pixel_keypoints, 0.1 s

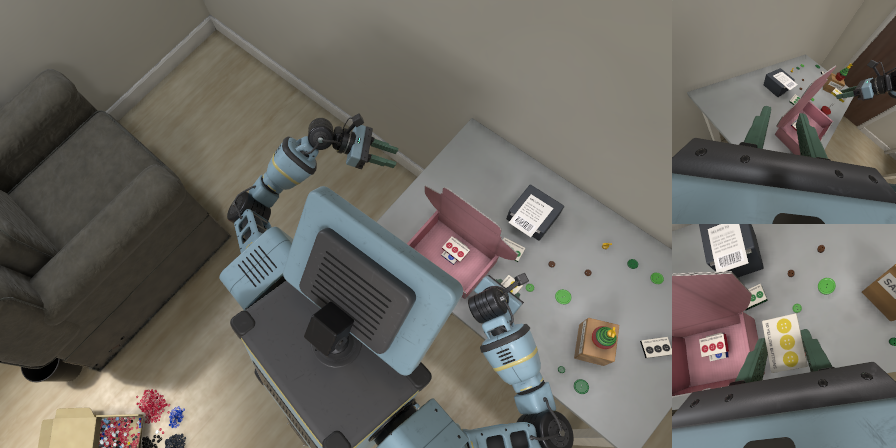R 463 178 1516, 49 -7 87, 71 61 -35, 47. L 155 -185 1548, 94 28 19, -17 87 -46, 37. Base. Camera 1689, -15 -35 -92

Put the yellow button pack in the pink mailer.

R641588519645567517662586519 L517381518553414522557395517 B500500500
